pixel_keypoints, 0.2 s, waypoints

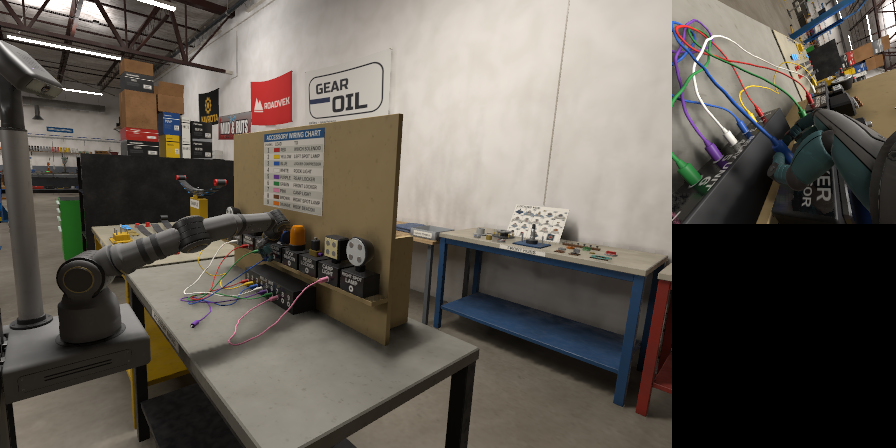R -262 140 1357, 12 90 41, -68 -22 70, 4, tips 15 27 91, 16 49 92, 6 38 52. Base. Camera 1383, 4 -99 -15

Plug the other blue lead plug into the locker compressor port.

R427511504434553507433551501t501505498i501495497m500499501 B500500500
